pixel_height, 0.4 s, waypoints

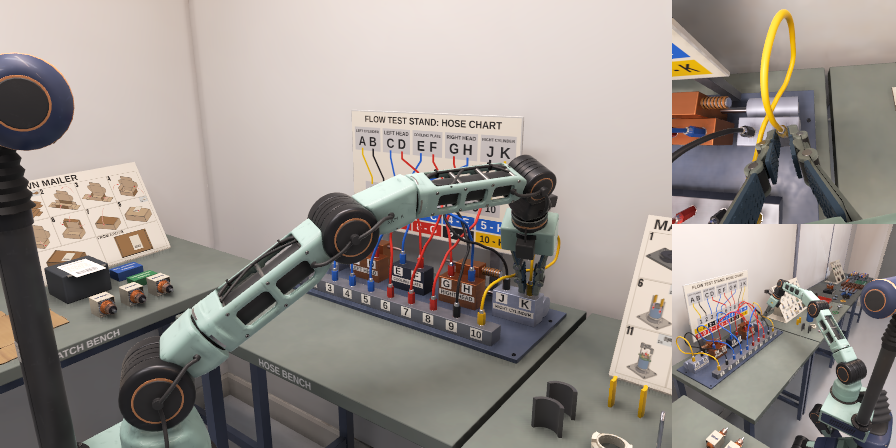R 379 469 1084, 19 88 43, 89 3 -46, 14. Base. Camera 572, -1 29 96, 100 4 0

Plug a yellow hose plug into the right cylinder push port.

R529282104501500500510 B500500500
